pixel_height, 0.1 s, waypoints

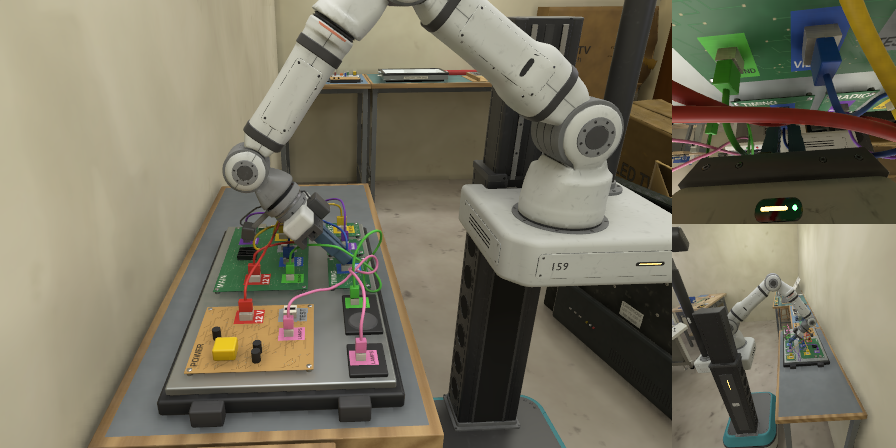R 10 397 759, 69 72 2, -4 1 100, 9. Base. Camera 468, 0 41 91, 100 1 0

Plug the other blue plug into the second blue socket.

R342256065500501502491 B500500500
